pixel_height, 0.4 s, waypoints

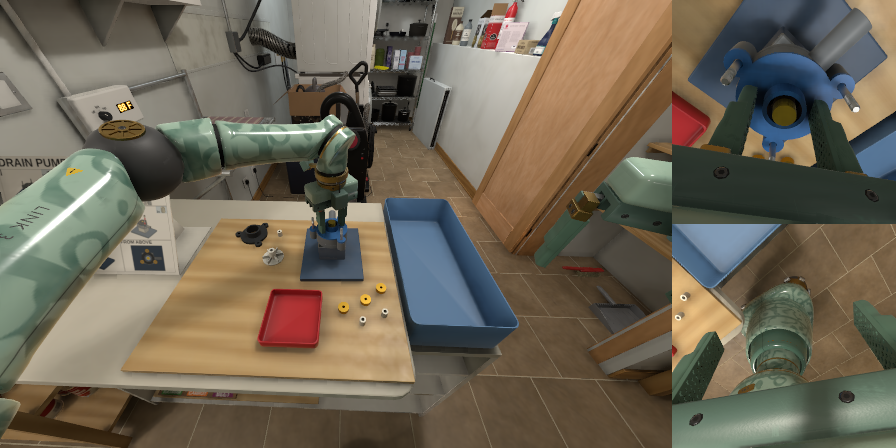R 310 209 155, 0 100 0, 88 0 -47, 110. L -11 368 426, -1 100 1, 86 0 50, 45. Camera 493, 0 65 76, 100 0 0

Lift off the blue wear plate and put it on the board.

R609273285 L331223126500500500484
